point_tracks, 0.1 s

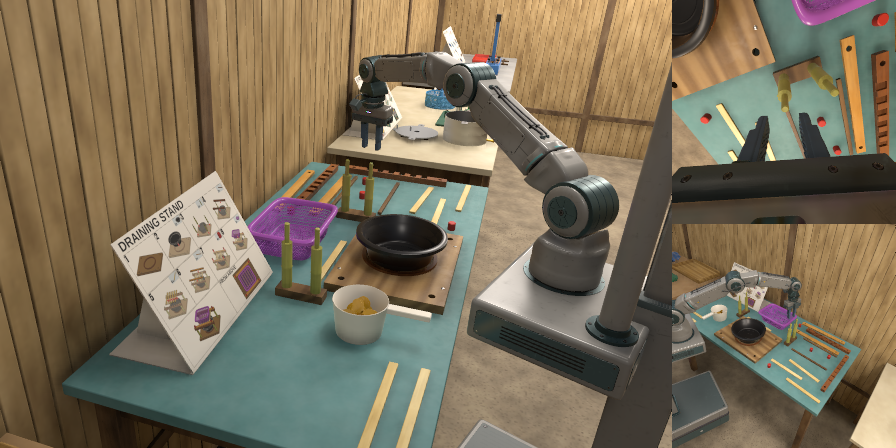R 105 -236 1709, 0 87 49, -84 -27 47, 33. Base. Camera 771, 4 -90 -43
0: (371.9, 104.3, 1.651)
1: (378.4, 145.4, 1.697)
2: (362.7, 141.7, 1.722)
base: (0.000, 0.000, 0.000)

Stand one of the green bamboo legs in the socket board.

0: (374.0, 110.8, 1.676)
1: (379.3, 151.8, 1.715)
2: (363.9, 148.3, 1.741)
